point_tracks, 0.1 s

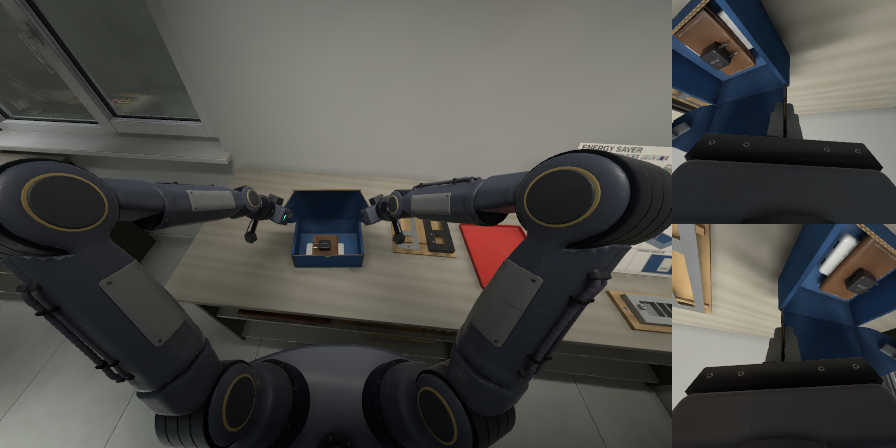R 104 -32 743, -28 7 96, -88 38 -29, 2. L -161 -32 744, 30 9 95, -86 -40 31, 2. Base. Head 0 50. Camera 1514, 0 -64 -77
0: (384.4, 208.7, 0.628)
1: (369.3, 212.3, 0.746)
2: (363.6, 214.7, 0.740)
10: (265.1, 208.0, 0.630)
11: (283.8, 212.2, 0.748)
12: (289.2, 214.8, 0.741)
base: (0.000, 0.000, 0.000)
head: (0.000, 0.874)

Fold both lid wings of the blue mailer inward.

0: (377.8, 210.5, 0.625)
1: (366.7, 213.9, 0.745)
2: (361.2, 215.4, 0.740)
10: (271.4, 210.3, 0.626)
11: (286.5, 213.8, 0.745)
12: (291.8, 215.4, 0.741)
head: (0.001, 0.874)
